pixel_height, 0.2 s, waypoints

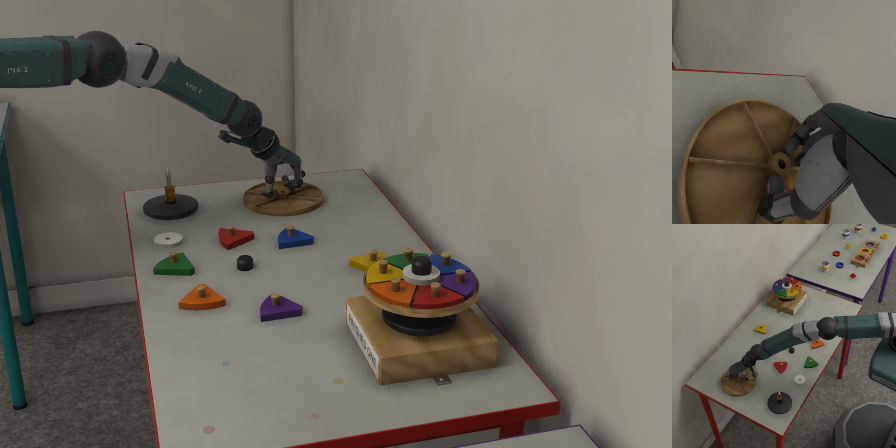R -113 748 1815, 0 100 0, 74 0 67, 20, tips 16 22 107, 17 70 108, 6 44 74. Base. Camera 761, 0 41 91, 100 0 0

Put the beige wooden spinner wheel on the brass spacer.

R283196009500500500496t500501499i501495500m500500500 B500500500
